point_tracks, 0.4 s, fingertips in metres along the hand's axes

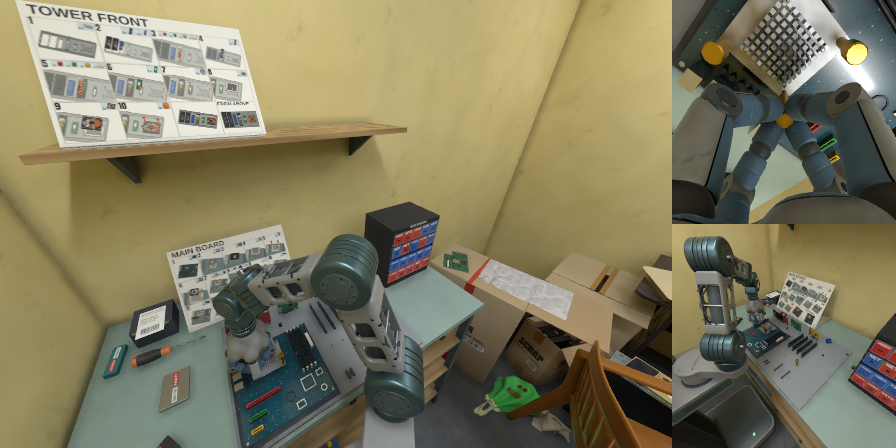R -227 395 626, -1 88 48, 50 42 -76, 9, tips 0 -14 156, 15 0 156, 0 15 156, -14 0 156. Base. Camera 740, 0 -88 -48
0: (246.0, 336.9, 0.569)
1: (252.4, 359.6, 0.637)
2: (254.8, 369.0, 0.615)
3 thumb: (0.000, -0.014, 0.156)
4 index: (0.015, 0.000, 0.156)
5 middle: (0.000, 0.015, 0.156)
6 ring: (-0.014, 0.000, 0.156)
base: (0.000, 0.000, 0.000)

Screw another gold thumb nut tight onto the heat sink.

0: (246.8, 338.7, 0.573)
1: (253.5, 362.6, 0.637)
2: (255.1, 369.0, 0.622)
3 thumb: (0.000, 0.010, 0.140)
4 index: (-0.022, 0.000, 0.127)
5 middle: (0.000, -0.023, 0.127)
6 ring: (0.024, 0.000, 0.126)
